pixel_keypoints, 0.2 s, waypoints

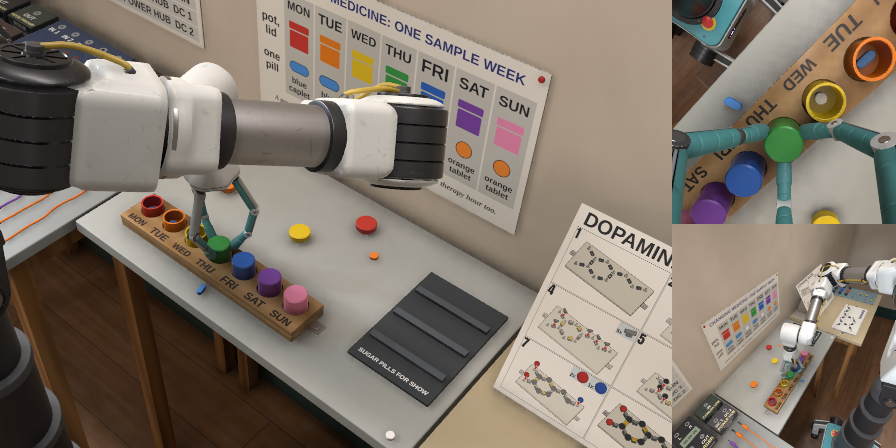R -191 34 1361, -2 73 69, 42 -62 67, 31, tips 0 -22 198, 19 12 198, -19 11 198. Base. Camera 1805, 2 -73 -68

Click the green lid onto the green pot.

R377449502377543505388521498t500520494i476483490m526487490 B500500500
